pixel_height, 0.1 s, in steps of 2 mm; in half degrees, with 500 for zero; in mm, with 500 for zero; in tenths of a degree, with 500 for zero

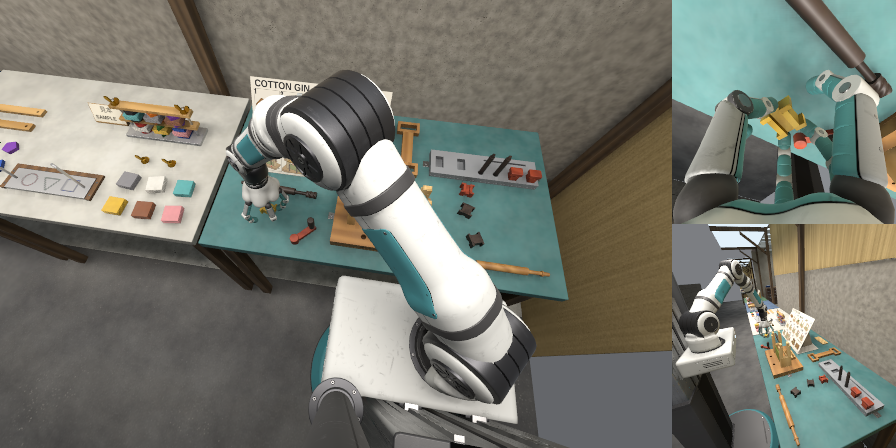R -201 782 431, 0 100 0, 88 0 -48, 38, tips 0 -25 147, 50 -17 147, 16 23 147, -16 23 147, -50 -16 147. Base. Camera 1658, 0 90 43, 100 0 0

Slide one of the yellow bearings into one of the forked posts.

R268206441500500500485t500510495i500500500m497492497r503492497l500500499 B500500500
